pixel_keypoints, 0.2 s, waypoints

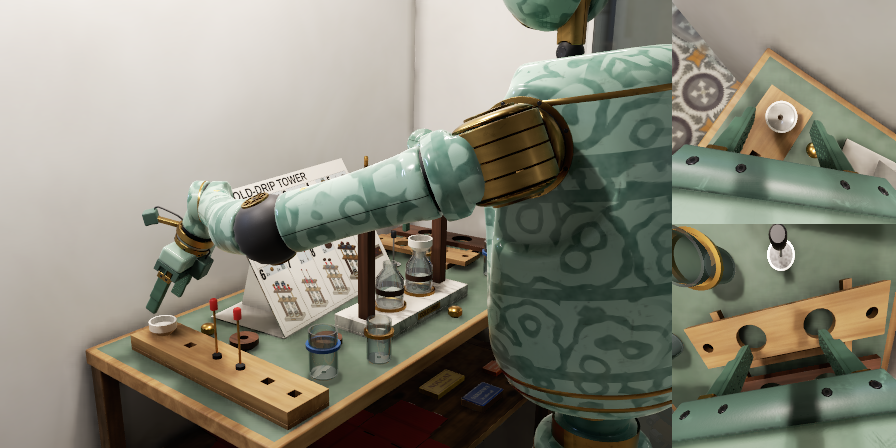R 217 13 1734, 2 96 27, -78 -15 60, 84. L -306 132 1242, -46 80 40, 33 -26 91, 71. Base. Camera 564, -2 -96 -27

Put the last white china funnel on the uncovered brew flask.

R585437500 L357537502345600502317628503 B500500500
